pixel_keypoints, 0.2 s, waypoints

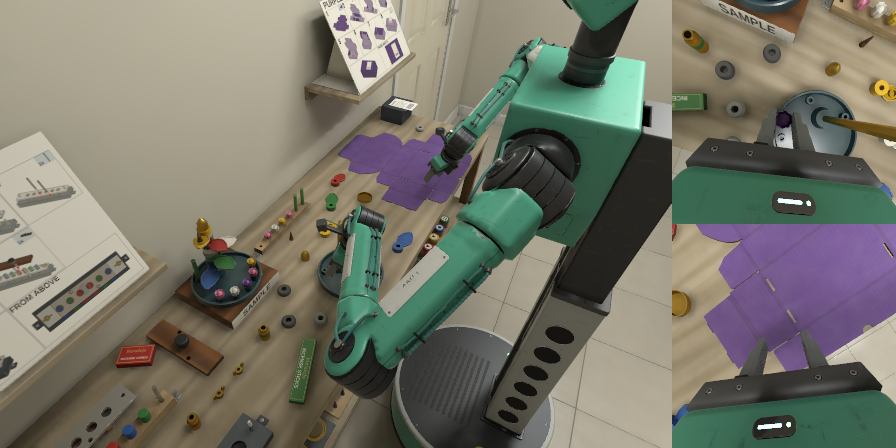R 350 -174 1513, -24 43 87, 82 -39 42, 50. L -12 119 1148, -41 58 71, 32 -64 70, 23. Base. Camera 975, 0 -74 -67

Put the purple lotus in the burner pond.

R611398500588432500602422500 L533534508517559509511572515 B500500500
